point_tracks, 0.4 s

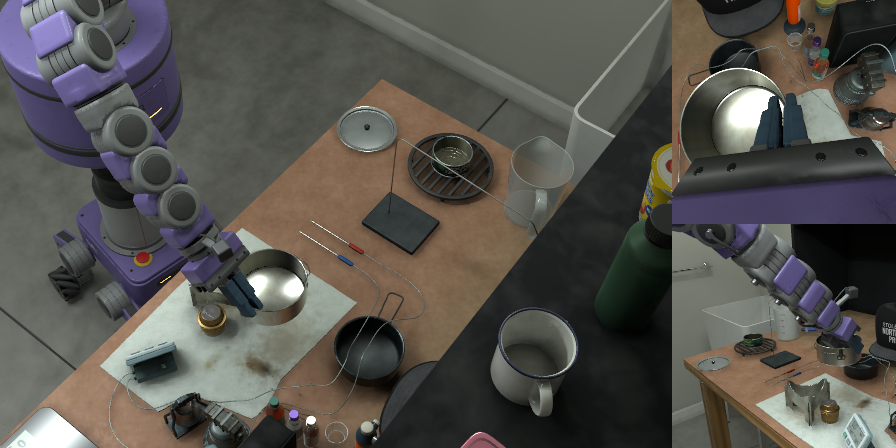R -141 136 1469, 54 77 34, -60 64 -49, 8. Base. Camera 2306, 2 -59 -81
0: (206.2, 250.3, 1.428)
1: (254.8, 299.8, 1.475)
2: (244.0, 311.2, 1.462)
base: (0.000, 0.000, 0.000)

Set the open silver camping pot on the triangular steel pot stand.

0: (175.8, 210.3, 1.478)
1: (212.9, 269.5, 1.514)
2: (202.8, 275.5, 1.507)
base: (0.000, 0.000, -0.001)
